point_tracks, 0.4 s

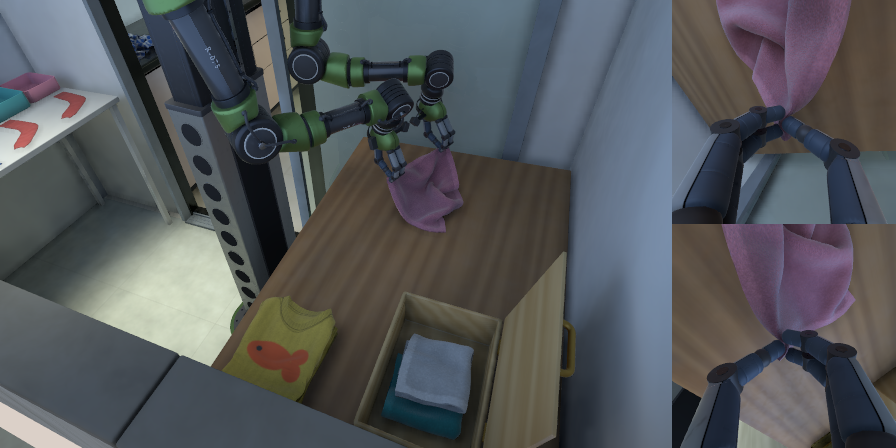R 155 -135 1146, 27 80 54, 58 31 -75, 0, tips 0 -8 142, 12 7 145, -12 8 144. L 313 -232 1228, 37 82 45, -51 -22 83, 0, tips 0 7 142, 12 -7 144, -12 -7 144. Base. Camera 813, -7 -72 -69
0: (381.9, 134.8, 1.081)
1: (388.7, 173.5, 1.153)
2: (393.6, 175.1, 1.138)
3: (0.000, -0.008, 0.142)
4: (0.012, 0.007, 0.145)
5: (-0.012, 0.008, 0.144)
10: (429.8, 106.9, 1.175)
11: (438.1, 144.7, 1.237)
12: (443.0, 145.2, 1.220)
13: (0.000, 0.007, 0.142)
14: (0.012, -0.007, 0.144)
15: (-0.012, -0.007, 0.144)
base: (0.000, 0.000, 0.000)

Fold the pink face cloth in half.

0: (376.9, 131.3, 1.047)
1: (389.0, 172.1, 1.110)
2: (394.2, 172.7, 1.094)
3: (0.000, 0.010, 0.132)
4: (0.012, -0.007, 0.138)
5: (-0.012, -0.006, 0.137)
10: (425.6, 102.3, 1.148)
11: (438.1, 141.0, 1.201)
12: (443.2, 140.6, 1.184)
13: (0.000, -0.010, 0.133)
14: (0.012, 0.006, 0.138)
15: (-0.012, 0.007, 0.138)
